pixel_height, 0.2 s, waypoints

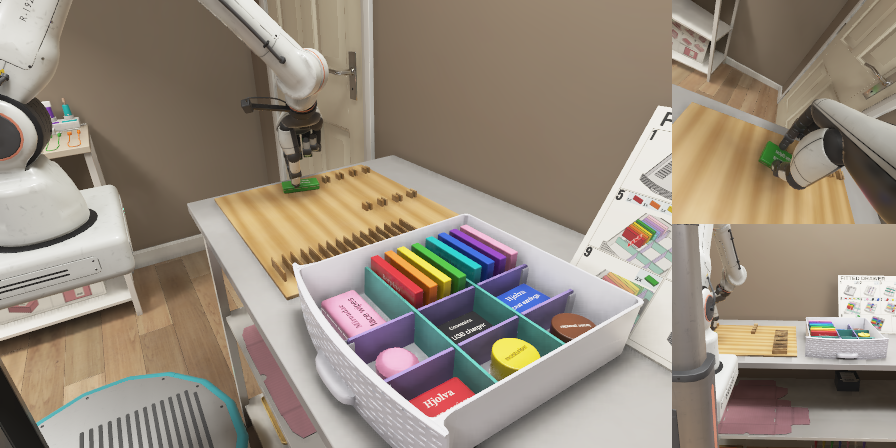R -122 364 989, -1 100 1, -22 -1 98, 10, tips 22 45 175, 22 89 177, 9 64 91, -14 60 81, -31 59 73. Base. Camera 406, -2 45 89, 100 5 0

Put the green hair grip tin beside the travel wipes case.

R293174047500500500490t501509498i501491498m500500499r499501498l501500500
